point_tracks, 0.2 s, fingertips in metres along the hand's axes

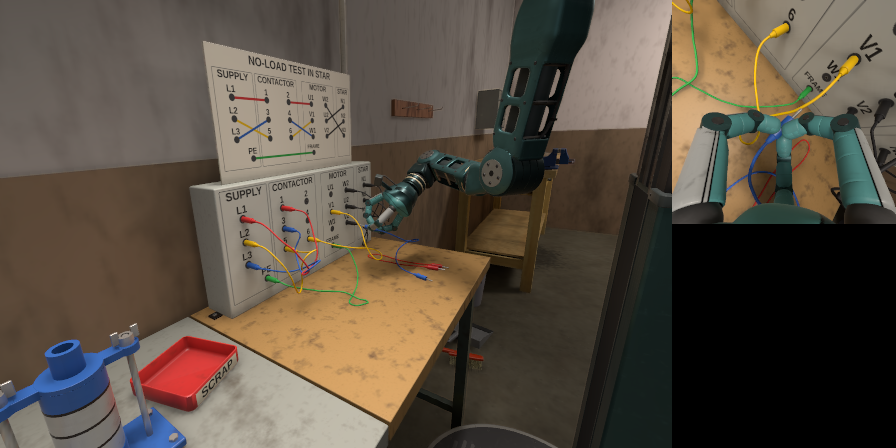R 93 10 875, -66 66 36, 22 -28 93, 6, tips 0 -13 137, 6 3 132, -13 7 137. Base. Camera 381, -4 -96 -27
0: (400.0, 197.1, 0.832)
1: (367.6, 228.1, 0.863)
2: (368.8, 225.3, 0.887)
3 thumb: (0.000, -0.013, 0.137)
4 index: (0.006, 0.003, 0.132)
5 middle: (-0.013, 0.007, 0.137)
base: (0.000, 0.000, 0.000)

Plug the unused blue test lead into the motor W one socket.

0: (397.6, 196.7, 0.837)
1: (366.1, 227.8, 0.869)
2: (367.0, 225.8, 0.888)
3 thumb: (0.000, -0.008, 0.133)
4 index: (0.008, 0.004, 0.134)
5 middle: (-0.007, 0.003, 0.132)
